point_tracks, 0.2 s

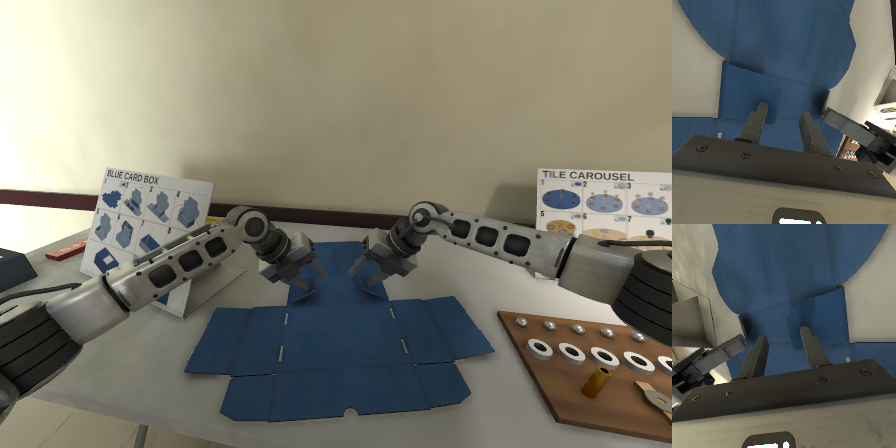R 62 123 569, -55 64 54, 83 48 28, 45. L -52 127 560, 52 61 60, 83 -52 -19, 45. Base. Camera 409, 0 -91 -42
0: (396.5, 245.2, 0.505)
1: (350.1, 269.5, 0.560)
2: (372.3, 281.1, 0.578)
10: (278.5, 250.1, 0.488)
11: (324.2, 271.3, 0.554)
12: (301.4, 284.8, 0.566)
base: (0.000, 0.000, 0.000)

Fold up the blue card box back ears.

0: (394.3, 232.4, 0.477)
1: (350.0, 263.5, 0.536)
2: (374.9, 273.5, 0.551)
10: (282.2, 236.5, 0.462)
11: (325.5, 265.3, 0.530)
12: (299.8, 277.3, 0.539)
